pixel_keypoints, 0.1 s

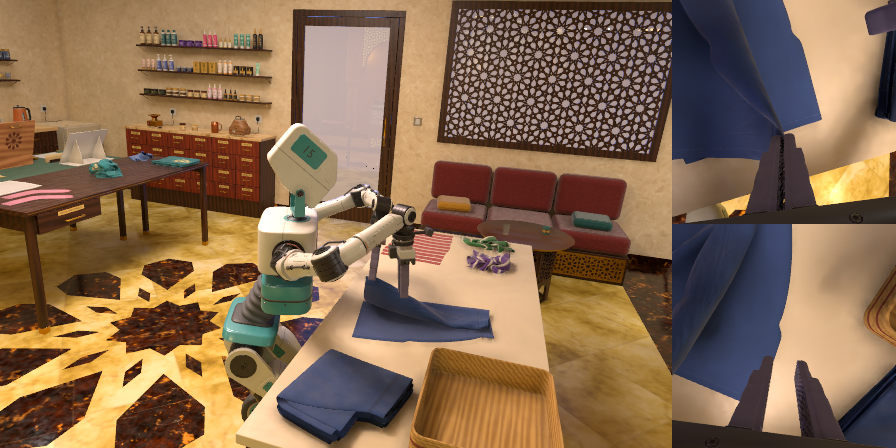R 216 217 1562, 4 95 31, 8 31 -95, 26. L 129 188 1722, -14 99 -5, -22 -8 -97, 3. Base. Camera 857, 5 -95 -30

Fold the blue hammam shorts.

R566547500 L541525507536575504537575510 B500500479
